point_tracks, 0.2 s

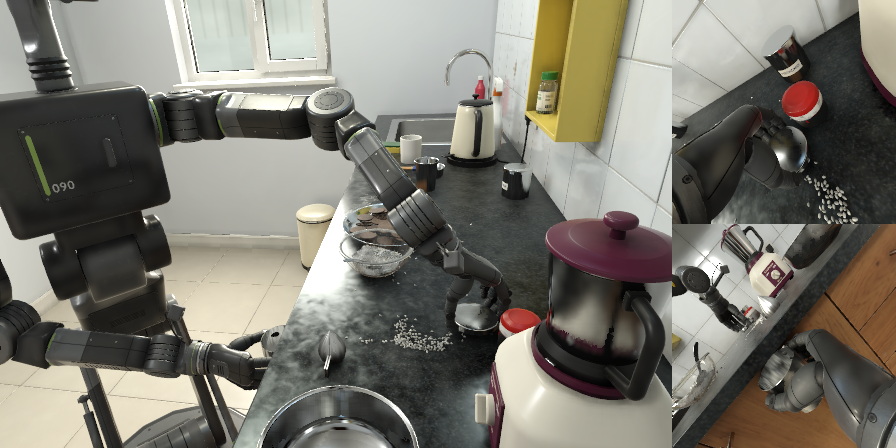R -103 234 831, 84 -20 50, 54 32 -78, 68, tips 15 5 124, 20 88 125, 4 89 125, -12 89 121, -28 89 109. L 242 161 746, 6 91 42, -98 12 -12, 72, tips 14 -2 124, 22 -89 125, 4 -89 125, -13 -82 121, -28 -84 109. Camera 1410, -6 -90 -42
0: (221.3, 366.5, 0.771)
1: (272.0, 332.0, 0.866)
2: (292.2, 356.7, 0.797)
3: (0.015, 0.005, 0.124)
4: (0.020, 0.088, 0.125)
5: (0.004, 0.089, 0.125)
6: (-0.012, 0.089, 0.121)
7: (-0.028, 0.089, 0.109)
10: (479.8, 255.3, 0.697)
11: (449.2, 319.8, 0.741)
12: (499.0, 311.9, 0.752)
13: (0.014, -0.002, 0.124)
14: (0.022, -0.089, 0.125)
15: (0.004, -0.089, 0.125)
16: (-0.013, -0.082, 0.121)
17: (-0.028, -0.084, 0.109)

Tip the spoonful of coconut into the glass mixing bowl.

0: (221.3, 366.4, 0.771)
1: (273.6, 333.9, 0.860)
2: (290.5, 354.3, 0.803)
3: (0.016, 0.028, 0.123)
4: (0.020, 0.076, 0.125)
5: (0.004, 0.083, 0.124)
6: (-0.012, 0.085, 0.121)
7: (-0.028, 0.090, 0.109)
10: (477.2, 259.3, 0.698)
11: (450.4, 322.5, 0.743)
12: (492.2, 316.0, 0.753)
13: (0.016, -0.034, 0.122)
14: (0.021, -0.071, 0.124)
15: (0.004, -0.080, 0.125)
16: (-0.013, -0.079, 0.121)
